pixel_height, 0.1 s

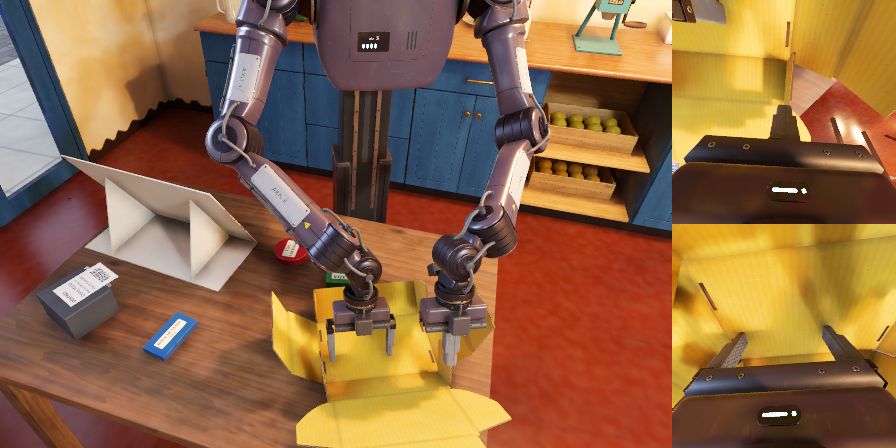R 57 827 586, 3 97 -24, 99 0 12, 110. L 219 746 516, 3 94 -33, 99 0 11, 0. Base. Camera 844, 0 63 77, 100 -1 0

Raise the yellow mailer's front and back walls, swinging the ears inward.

R359353007500501500501 L443338099499500499501 B500500500
